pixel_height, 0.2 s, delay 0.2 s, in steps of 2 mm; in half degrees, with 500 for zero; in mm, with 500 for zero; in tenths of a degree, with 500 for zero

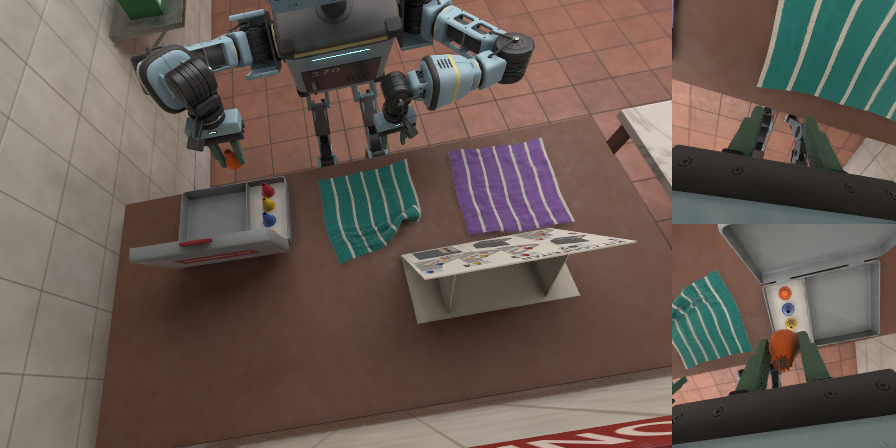R -321 670 501, 2 99 -14, -99 0 -13, 33. L 73 906 700, -1 100 0, -97 -1 -24, 47. Base. Camera 1816, -10 90 43, 99 11 0

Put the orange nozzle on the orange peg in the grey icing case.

R233171570500500500497 L392142455 B500500500
